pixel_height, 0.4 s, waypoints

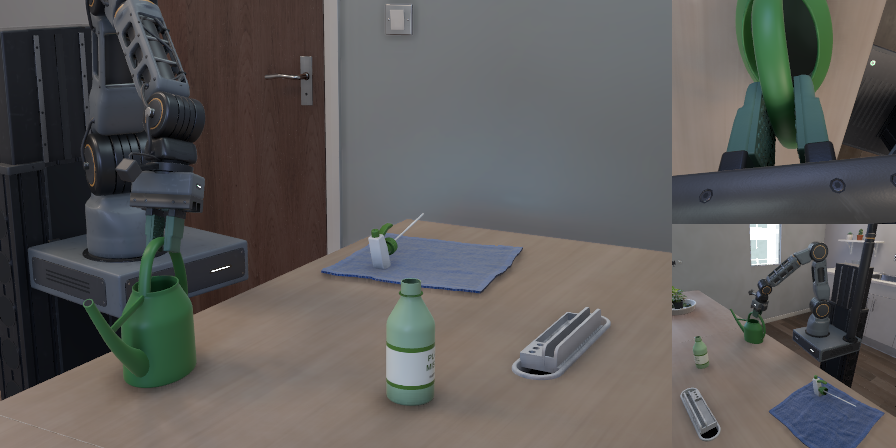R -259 380 1420, -8 94 -33, -97 0 25, 17. Camera 567, 0 24 97, 100 1 0

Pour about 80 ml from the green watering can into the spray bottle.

R162237195500500500483
